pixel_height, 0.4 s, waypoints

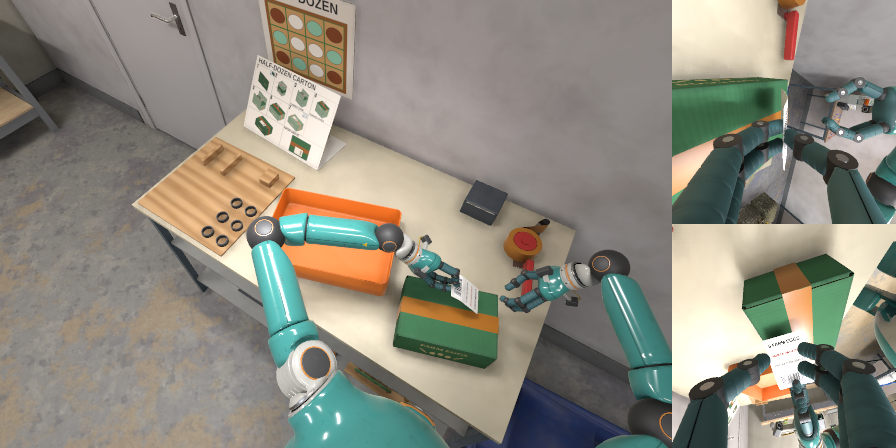R 442 903 399, -55 83 10, -41 -16 -90, 29, tips 0 -24 145, 12 23 147, -12 23 147. L 307 918 435, 77 58 -25, 56 -81 -16, 0, tips 0 7 145, 12 -6 146, -12 -5 145. Base. Camera 1117, 0 83 56, 100 1 0

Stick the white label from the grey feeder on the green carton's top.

R501293202500500500501t500501500i500500500m500500500 L441287159501501504500t500486492i500509495m500509497 B500500500
